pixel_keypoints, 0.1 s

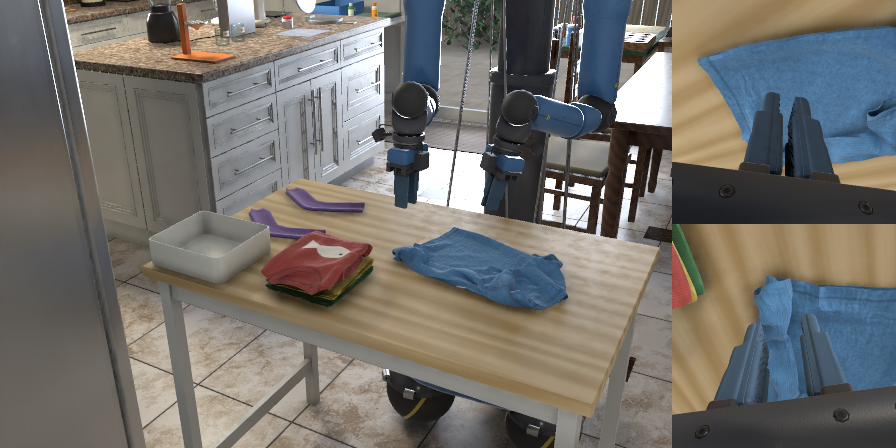R 155 -54 1540, 0 93 37, 60 -29 74, 29. L 349 -48 1572, -19 90 39, 28 43 -86, 10. Base. Camera 1505, -3 -91 -41

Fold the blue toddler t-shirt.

R573388509566470510578461509 L677398488666478487661468492 B500500500
